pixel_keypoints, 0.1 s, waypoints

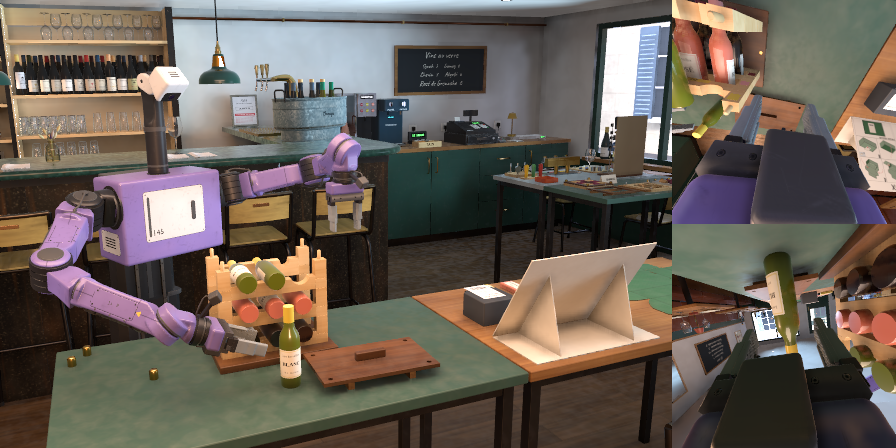R -186 275 1437, 87 27 42, -38 -19 90, 80. L 26 5 1715, 2 98 22, 93 -10 35, 61. Base. Camera 1507, -2 -98 -22

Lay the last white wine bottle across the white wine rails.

R383667510437694508425669511 L507437500 B501500500
